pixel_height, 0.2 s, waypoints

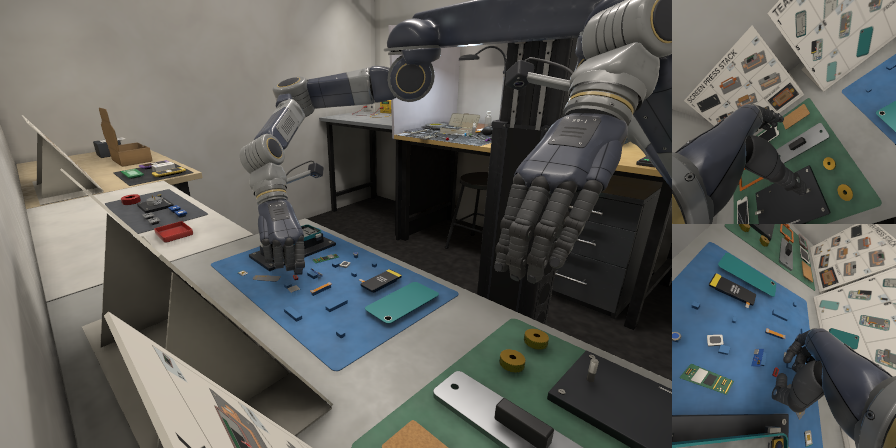R -102 368 671, 0 100 0, 35 0 -94, 9, tips 18 30 106, 18 64 108, 6 43 74, -10 40 66, -22 39 59. L 208 194 387, 0 100 0, 77 0 63, 96, tips 15 12 123, 21 -106 124, 4 -106 125, -13 -107 122, -28 -104 102. Base. Camera 386, -2 38 93, 100 5 0

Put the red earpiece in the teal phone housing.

R293273011500501500499t500500500i500500500m500499499r500500500l500500499 L535243192500500500500 B500500500
